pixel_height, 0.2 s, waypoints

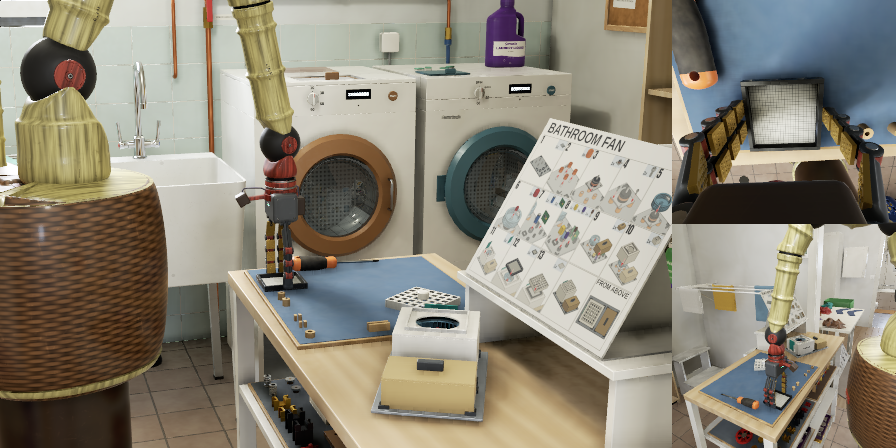R -111 585 1939, 0 100 1, 27 0 -96, 91. Base. Camera 616, 0 24 97, 100 0 0

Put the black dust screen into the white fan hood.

R281273030500500500487
